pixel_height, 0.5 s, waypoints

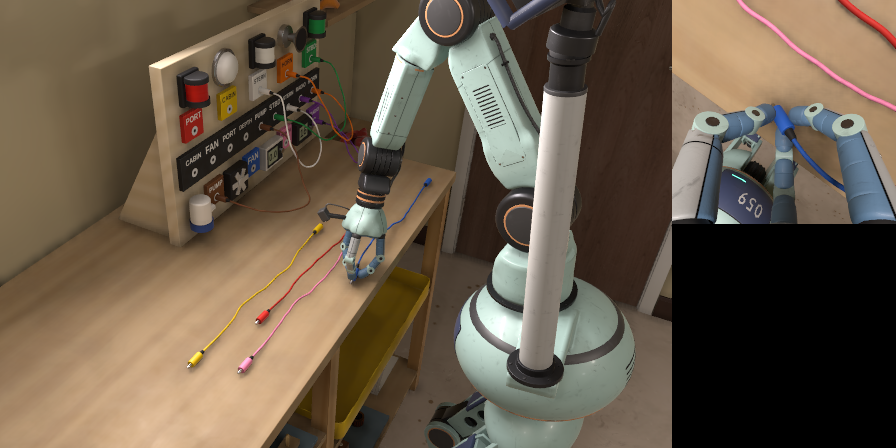R 78 855 1096, -14 94 -30, 41 33 85, 14, tips 0 -18 146, 12 7 145, -11 7 145. Base. Camera 877, 2 56 83, 100 -4 0

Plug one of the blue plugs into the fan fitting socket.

R346239082493523514487t500509496i490493494m510494494 B500500500
